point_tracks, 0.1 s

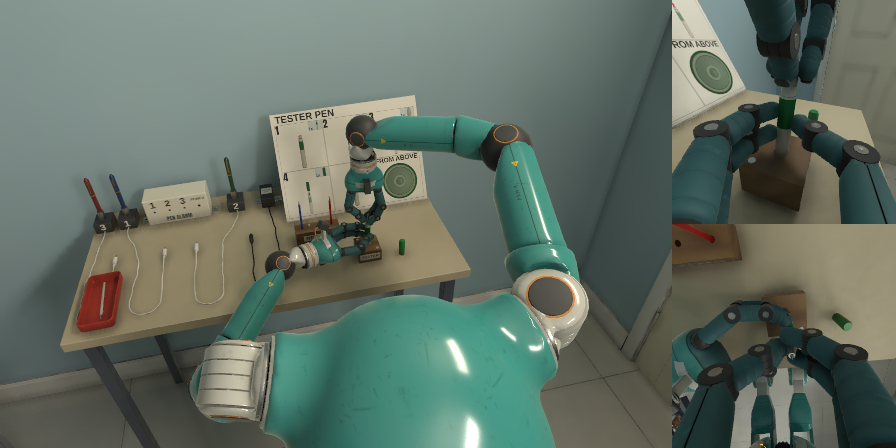R 72 -16 1197, 7 77 63, 99 -14 7, 0, tips 0 -7 145, 12 4 145, -12 10 146. L 74 26 1231, 87 -31 39, 49 52 -70, 8, tips 0 14 145, 12 -11 147, -12 -12 146. Base. Camera 863, -6 -78 -62
0: (362.9, 175.5, 1.122)
1: (360.4, 216.9, 1.197)
2: (368.4, 215.8, 1.198)
3: (0.000, -0.007, 0.145)
4: (0.012, 0.004, 0.145)
5: (-0.012, 0.010, 0.146)
10: (322.3, 248.9, 1.184)
11: (367.2, 236.4, 1.221)
12: (361.2, 230.4, 1.241)
13: (0.000, 0.014, 0.145)
14: (0.012, -0.011, 0.147)
15: (-0.012, -0.012, 0.146)
base: (0.000, 0.000, 0.000)

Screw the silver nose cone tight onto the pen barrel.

0: (363.0, 175.1, 1.123)
1: (360.6, 215.5, 1.201)
2: (368.5, 216.6, 1.196)
3: (0.000, -0.002, 0.143)
4: (0.012, 0.003, 0.144)
5: (-0.012, 0.005, 0.144)
10: (322.1, 249.0, 1.184)
11: (366.1, 235.5, 1.224)
12: (361.8, 231.3, 1.238)
13: (0.000, -0.001, 0.139)
14: (0.012, 0.002, 0.141)
15: (-0.012, -0.002, 0.142)
